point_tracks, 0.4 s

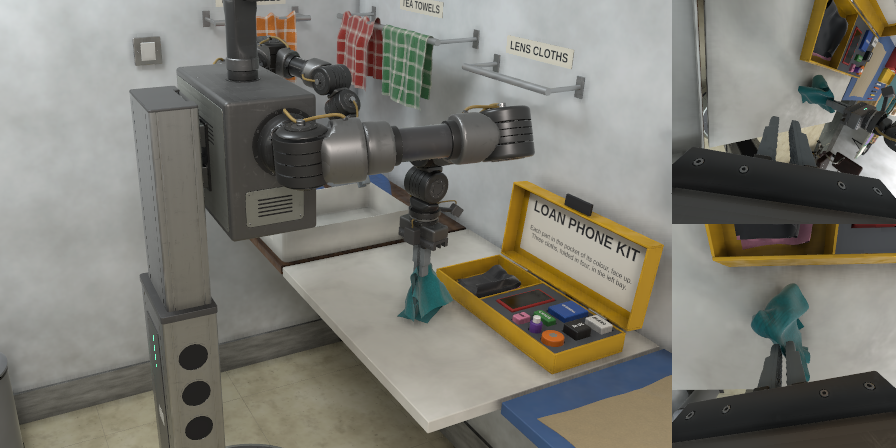R 194 104 1668, -1 92 40, 62 32 -72, 7. L 70 -110 1881, 26 95 -17, 36 -26 -90, 16. Base. Camera 1648, 1 -92 -39
0: (422.8, 220.1, 1.621)
1: (415.6, 266.2, 1.678)
2: (424.1, 270.6, 1.659)
10: (350.2, 136.9, 1.901)
11: (365.1, 178.2, 1.865)
12: (359.7, 182.4, 1.897)
base: (0.000, 0.000, 0.000)

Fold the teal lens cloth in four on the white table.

0: (423.4, 213.5, 1.619)
1: (415.4, 260.6, 1.673)
2: (425.1, 263.6, 1.660)
10: (350.3, 136.9, 1.900)
11: (365.2, 178.2, 1.864)
12: (359.7, 182.5, 1.896)
